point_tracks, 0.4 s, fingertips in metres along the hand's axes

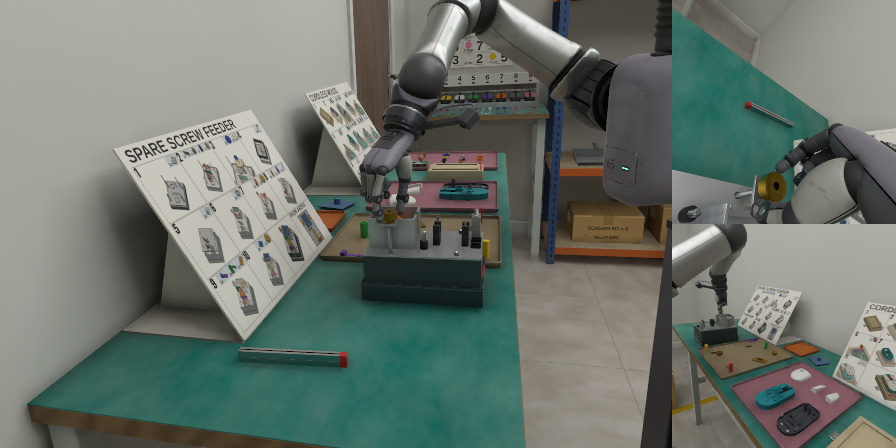R 78 -19 796, 7 95 32, -71 27 -65, 19, tips 12 18 104, 12 61 105, 5 36 62, -8 34 55. Base. Camera 369, -6 -95 -30
0: (386.0, 126.8, 0.758)
1: (397.6, 206.8, 0.809)
2: (380.2, 213.5, 0.784)
3 thumb: (0.012, 0.018, 0.104)
4 index: (0.012, 0.061, 0.105)
5 middle: (0.005, 0.036, 0.062)
6 ring: (-0.008, 0.034, 0.055)
base: (0.000, 0.000, 0.000)

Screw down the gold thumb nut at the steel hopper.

0: (384.5, 126.7, 0.762)
1: (387.2, 206.2, 0.817)
2: (386.4, 213.9, 0.780)
5 middle: (0.005, 0.037, 0.061)
